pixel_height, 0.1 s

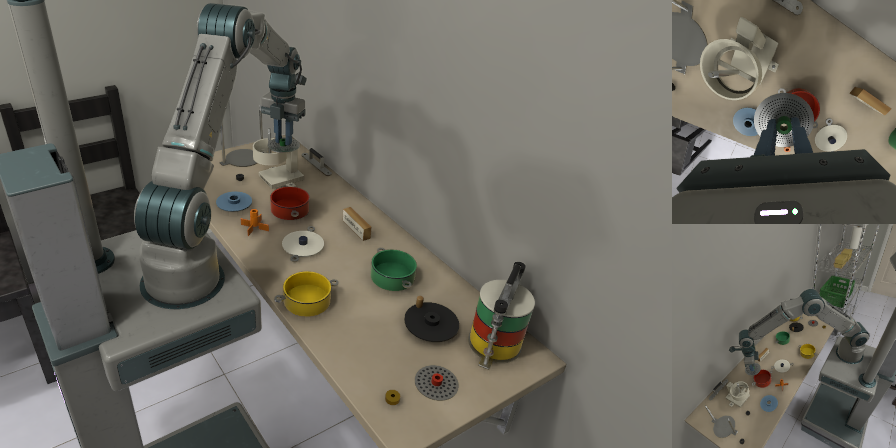R -114 756 1474, 0 100 -1, 91 0 -42, 21. Base. Camera 957, 2 58 82, 100 -4 0

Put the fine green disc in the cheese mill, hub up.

R277127209501500500491 B500500500
